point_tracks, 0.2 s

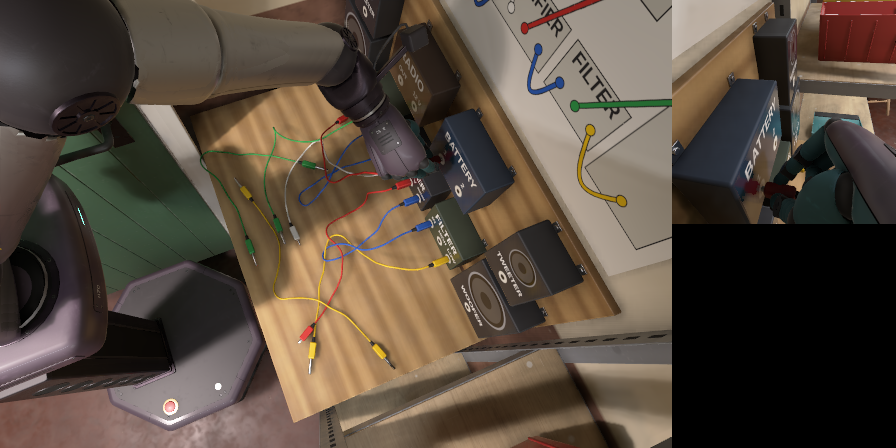R 151 -103 674, 57 8 82, 28 92 -28, 0, tips 12 37 123, 16 58 126, 7 45 63, -10 43 56, -22 41 51. Base. Camera 892, 4 -30 -95
0: (395.1, 140.5, 0.576)
1: (427.5, 153.1, 0.676)
2: (431.7, 164.1, 0.671)
3: (0.012, 0.037, 0.123)
4: (0.016, 0.058, 0.126)
5: (0.007, 0.045, 0.063)
6: (-0.010, 0.043, 0.056)
7: (-0.022, 0.041, 0.051)
base: (0.000, 0.000, 0.000)

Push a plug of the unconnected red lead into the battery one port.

0: (400.6, 136.9, 0.578)
1: (432.0, 149.2, 0.679)
2: (436.4, 160.1, 0.674)
3: (0.021, 0.069, 0.106)
4: (0.024, 0.019, 0.105)
6: (-0.010, 0.043, 0.055)
7: (-0.022, 0.042, 0.051)
